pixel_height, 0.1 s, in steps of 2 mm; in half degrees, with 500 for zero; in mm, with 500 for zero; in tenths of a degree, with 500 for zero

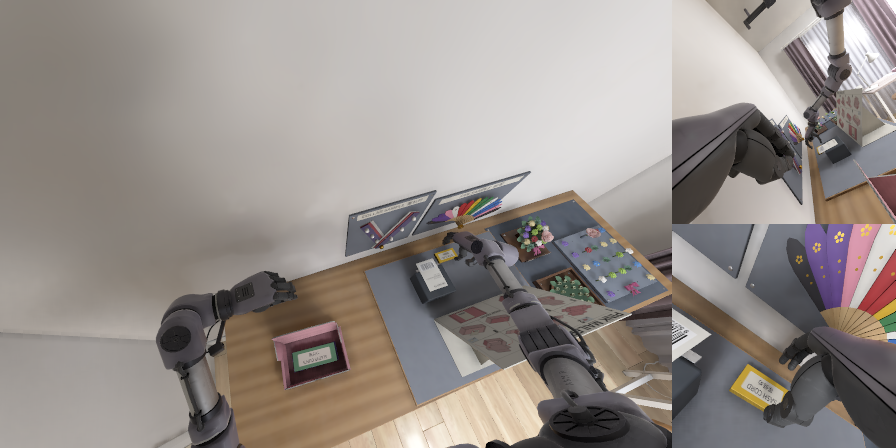R 486 874 366, 0 100 0, -31 0 95, 62, tips 15 8 125, 24 85 126, 5 85 125, -11 40 66, -27 38 59. L -116 589 120, 58 79 20, -72 62 -32, 0, tips 15 -43 122, 21 -52 126, 5 -49 125, -12 -41 60, -27 -39 55. Base. Camera 1722, 0 87 49, 100 0 0

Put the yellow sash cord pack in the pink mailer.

R451249424500500499501i500500500m500500500r500500500l500500500 L289295567t499499500i500502499m500501499r500500500l500501499 B500500500
